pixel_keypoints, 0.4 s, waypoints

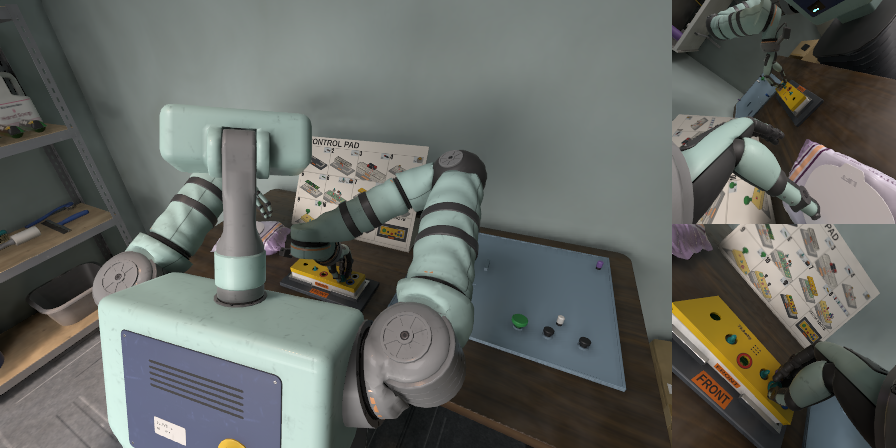R 13 125 818, 13 83 54, 50 -52 69, 7, tips 13 29 104, 18 50 106, 3 49 106. L -241 -33 992, 10 85 51, -88 -17 45, 81, tips 13 10 103, 18 -89 104, 3 -90 105. Base. Camera 1342, -9 -85 -52

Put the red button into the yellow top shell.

R497507490500575486508561496t500495500i500505500m500507499 L408425499405478500431486500 B500500500
